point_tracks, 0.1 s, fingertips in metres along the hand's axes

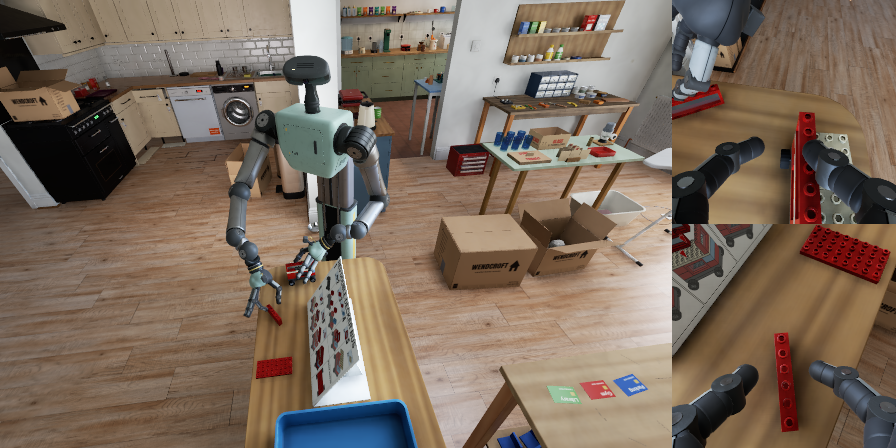R -261 324 1231, 39 92 4, -79 36 -50, 39, tips 0 -29 145, 23 102 130, 0 27 147, -23 102 130. L -169 174 1334, -78 58 23, -20 -59 78, 29, tips 0 24 145, 23 -103 129, 0 -23 146, -23 -100 132. Base. Camera 1883, -3 -79 -61
0: (258.7, 276.1, 1.226)
1: (277.0, 299.7, 1.246)
2: (263.9, 306.8, 1.216)
3 thumb: (0.000, -0.029, 0.145)
4 index: (0.023, 0.102, 0.130)
5 middle: (0.000, 0.027, 0.147)
6 ring: (-0.023, 0.102, 0.130)
10: (317.4, 247.3, 1.306)
11: (295.8, 258.9, 1.353)
12: (297.0, 266.6, 1.314)
13 thumb: (0.000, 0.024, 0.145)
14 index: (0.023, -0.103, 0.129)
15 middle: (0.000, -0.023, 0.146)
16 ring: (-0.023, -0.100, 0.132)
base: (0.000, 0.000, 0.000)

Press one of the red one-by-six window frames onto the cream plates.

0: (258.8, 276.3, 1.225)
1: (277.1, 299.9, 1.245)
2: (264.0, 307.1, 1.216)
3 thumb: (0.000, -0.030, 0.145)
4 index: (0.023, 0.103, 0.129)
6 ring: (-0.023, 0.103, 0.129)
10: (317.8, 248.9, 1.308)
11: (296.2, 260.3, 1.355)
12: (297.3, 268.1, 1.317)
13 thumb: (0.000, 0.025, 0.145)
16 ring: (-0.023, -0.103, 0.130)
